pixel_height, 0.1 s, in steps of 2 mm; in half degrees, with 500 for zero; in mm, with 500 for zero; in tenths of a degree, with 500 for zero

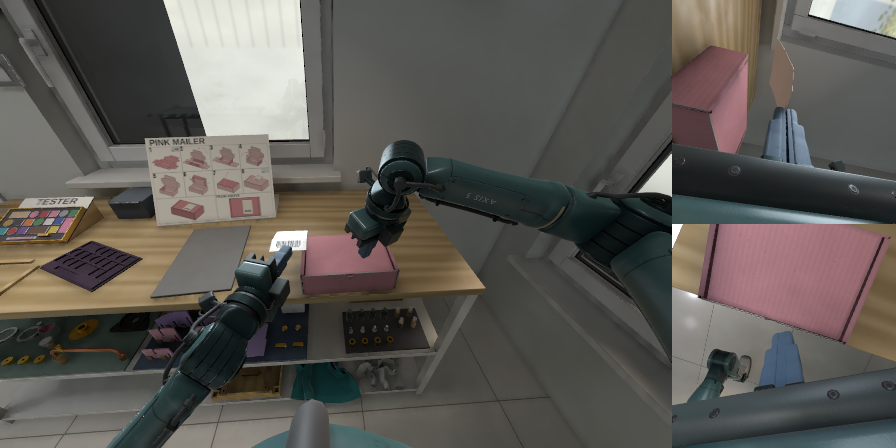R 61 319 355, -16 96 22, 83 0 56, 0. L -103 312 341, 25 5 97, 2 -100 4, 0. Base. Camera 1206, 0 58 82, 100 0 0

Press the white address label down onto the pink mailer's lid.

R364250443 L285252447500500500499
